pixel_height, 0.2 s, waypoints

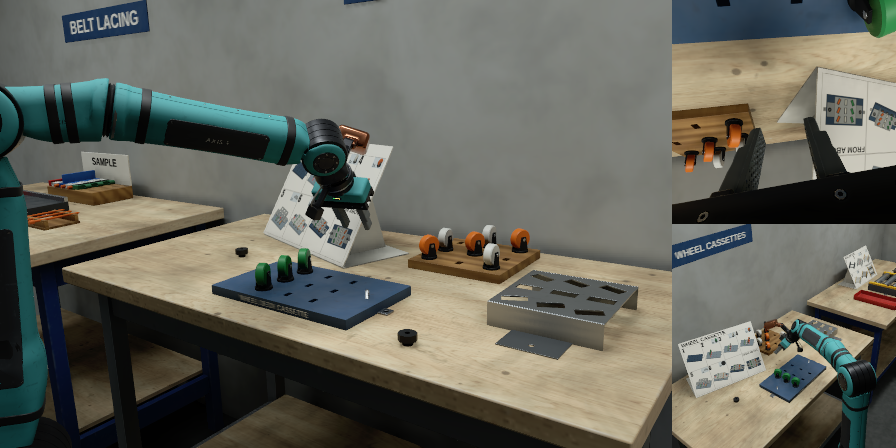R 30 293 1264, 27 77 57, -90 -1 44, 40. Camera 420, -1 23 97, 100 4 0

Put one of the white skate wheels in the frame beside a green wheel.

R382218125501498500500
